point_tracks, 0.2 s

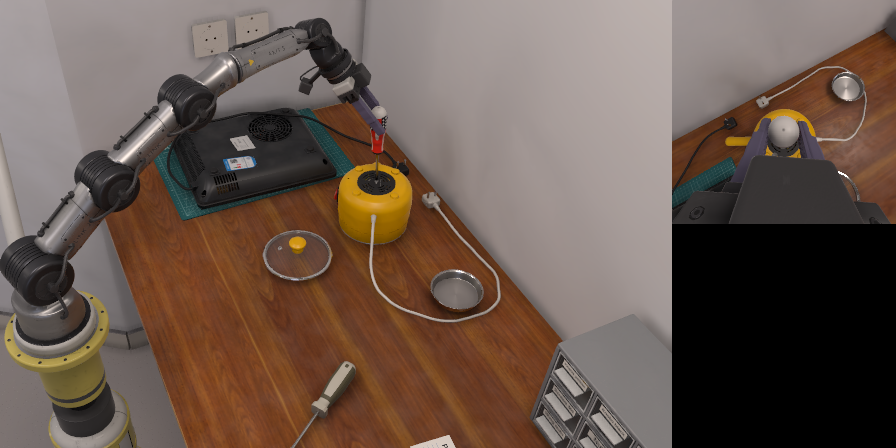R 91 -209 1542, 56 62 55, -16 73 -66, 33. Camera 1934, 3 -73 -69
0: (346.8, 78.9, 1.476)
1: (380.7, 113.1, 1.559)
2: (377.6, 129.6, 1.525)

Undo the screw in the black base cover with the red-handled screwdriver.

0: (347.3, 84.7, 1.466)
1: (378.5, 118.8, 1.550)
2: (379.8, 125.2, 1.537)
